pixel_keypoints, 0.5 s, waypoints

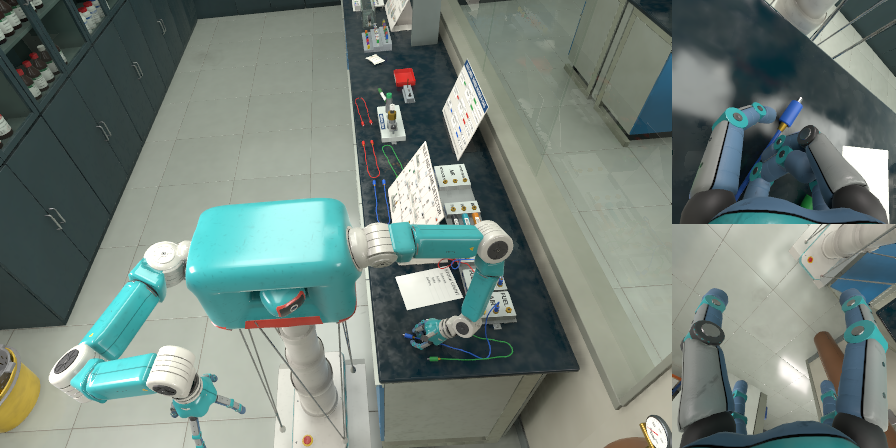R -275 403 932, 9 66 74, 100 -8 -5, 126, tips 0 -73 123, 72 0 123, 0 72 123, -72 0 123. L 266 381 1468, -63 36 69, -73 -57 -37, 0, tips 0 -17 96, 20 0 123, 0 17 69, -20 0 123. Base. Camera 2226, -8 -66 -74

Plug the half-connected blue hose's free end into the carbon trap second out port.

R353746500t500500500 L605656498575664498579668498t500494489i502500502m500501510r501500500 B501500500
